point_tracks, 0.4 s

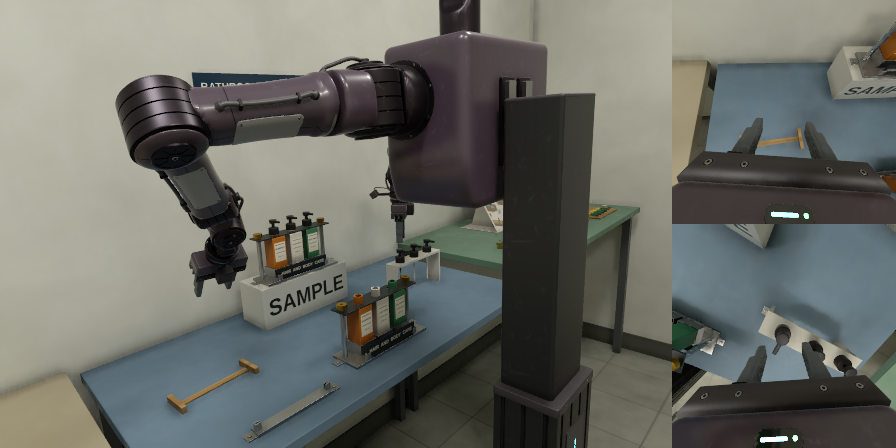R 216 43 1467, 5 97 23, 24 -24 94, 50. L -282 144 1007, -32 66 69, 82 -18 55, 60. Base. Camera 589, -7 -97 -22
0: (398.9, 200.6, 1.439)
1: (398.4, 238.7, 1.434)
2: (400.6, 233.1, 1.500)
10: (219.5, 254.1, 0.924)
11: (228.9, 281.5, 1.028)
12: (195.2, 290.4, 0.985)
base: (0.000, 0.000, 0.000)

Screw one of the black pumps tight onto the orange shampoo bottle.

0: (396.4, 201.2, 1.440)
1: (396.8, 239.3, 1.434)
2: (398.5, 233.7, 1.500)
10: (219.9, 253.8, 0.923)
11: (229.2, 281.2, 1.027)
12: (195.5, 290.0, 0.984)
